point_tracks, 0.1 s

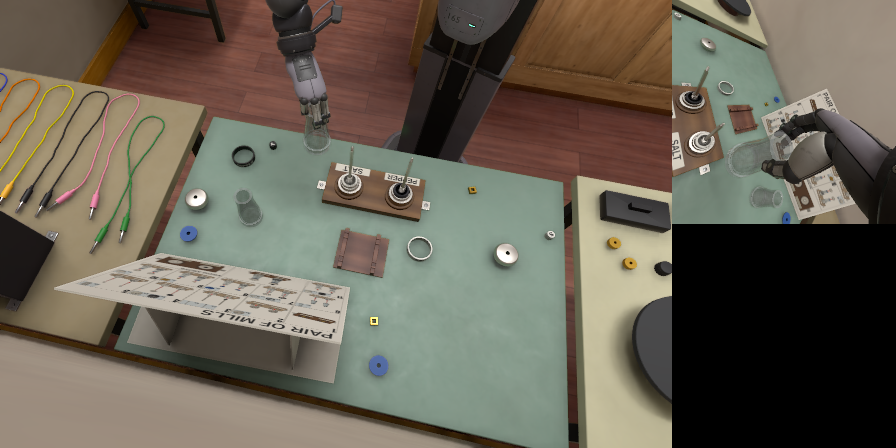R -38 -209 750, -1 42 91, 31 87 -39, 32, tips 12 15 104, 21 60 105, 5 60 105, -8 32 49. Base. Camera 897, 2 -41 -91
0: (312.3, 61.9, 0.641)
1: (310.8, 101.6, 0.760)
2: (318.7, 122.4, 0.740)
3: (0.012, 0.015, 0.104)
4: (0.021, 0.060, 0.105)
5: (0.005, 0.060, 0.105)
6: (-0.008, 0.032, 0.049)
base: (0.000, 0.000, 0.000)

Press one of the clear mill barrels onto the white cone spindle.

0: (347.4, 55.7, 0.627)
1: (340.1, 100.0, 0.743)
2: (349.2, 114.3, 0.730)
3: (0.016, 0.049, 0.091)
4: (0.018, 0.042, 0.100)
5: (0.004, 0.043, 0.098)
